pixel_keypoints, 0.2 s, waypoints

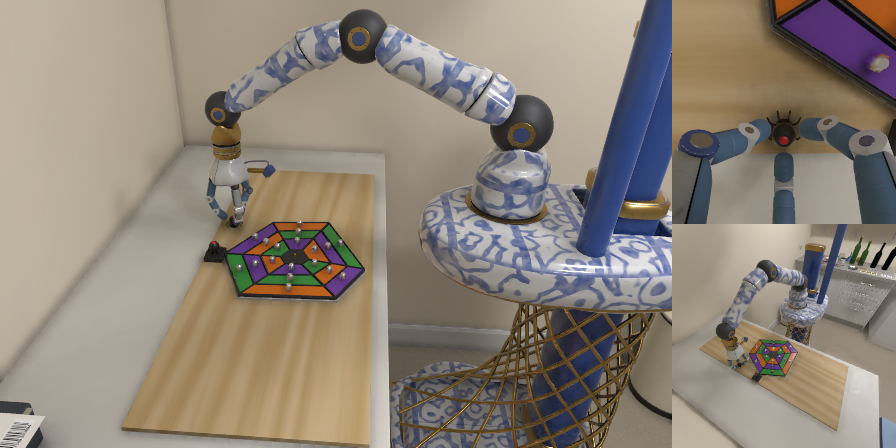R -236 -22 1265, -1 86 52, -57 42 -71, 29, tips 0 -21 147, 21 12 146, -19 11 147. Base. Camera 675, 2 -86 -51

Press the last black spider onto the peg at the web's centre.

R393418502404483500392493505t500505500i496498500m505497500 B500499500
